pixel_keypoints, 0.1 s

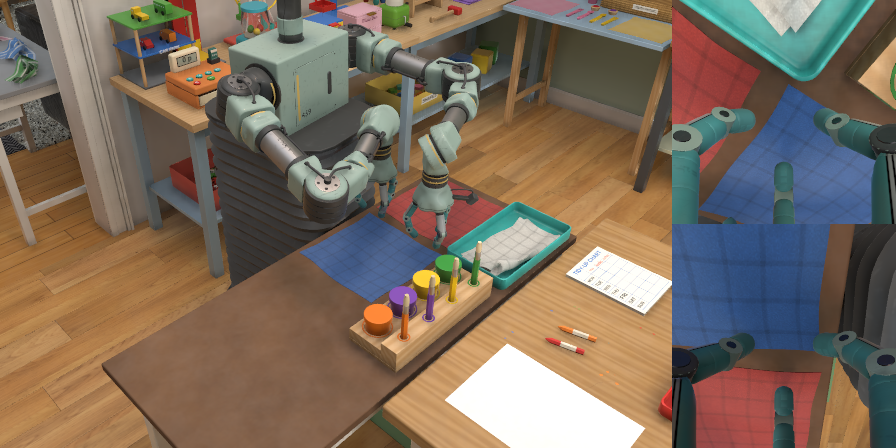R 107 -49 1696, 1 81 58, -24 -57 79, 56, tips 0 -36 147, 31 18 147, -31 18 147. L 228 25 1589, 1 81 59, 30 56 -78, 56, tips 0 36 147, 31 -18 147, -31 -18 147. Base. Camera 1009, -1 -81 -59

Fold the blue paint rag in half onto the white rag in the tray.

R540423509543493509535469509t500500500i500500500m500500500 L594465509596538511585514507t500500500i500500500m500500500 B500500500
